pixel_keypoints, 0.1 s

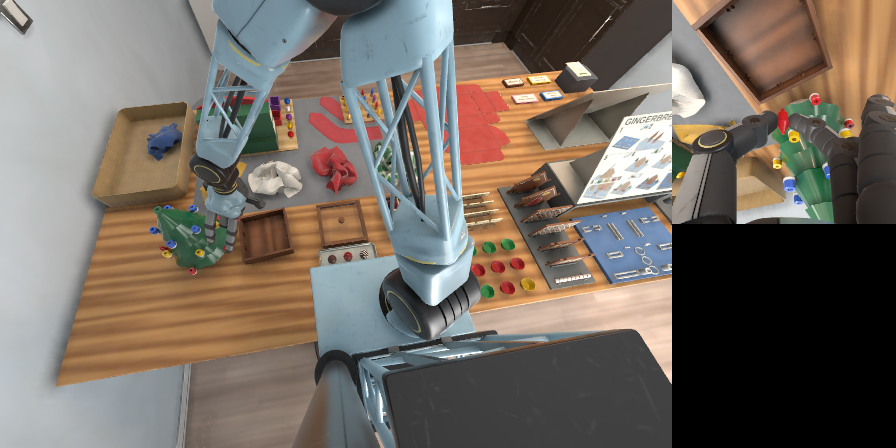R -318 -24 775, -21 42 88, -29 84 -46, 9, tips 0 -19 175, 30 102 174, 0 14 177, -30 95 176. Base. Camera 1655, 0 -43 -90

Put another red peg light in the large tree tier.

R378485503388506500384514505t500508497i500505497m500488495r500500500
